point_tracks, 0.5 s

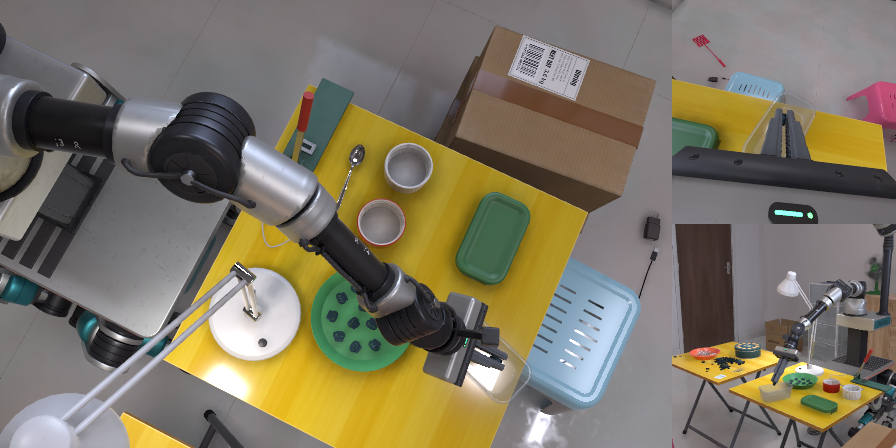R 268 226 1003, 62 38 69, -36 92 -18, 7. Camera 1126, 0 -19 -98
0: (461.2, 340.9, 0.921)
1: (498.0, 350.8, 1.006)
2: (493.0, 366.0, 1.001)

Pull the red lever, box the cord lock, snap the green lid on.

0: (454.7, 341.0, 0.970)
1: (489.7, 352.2, 1.054)
2: (486.1, 363.1, 1.051)
